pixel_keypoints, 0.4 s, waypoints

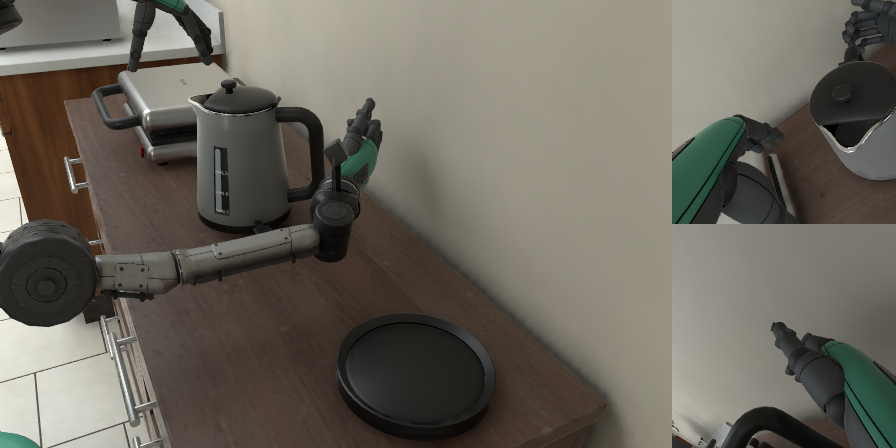R -12 -147 907, -50 -58 64, 87 -31 39, 0, tips 64 96 80, 23 80 105, 4 85 111, -13 78 106, -32 68 91. L -266 -262 943, -2 86 51, -89 21 -40, 96, tips 15 12 123, 21 -106 124, 4 -106 125, -13 -107 122, -28 -104 102. Camera 499, 2 -86 -51

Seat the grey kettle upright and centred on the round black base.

R525409531480350526491345526t500500499i500500500m500500500r500500500 L325141501
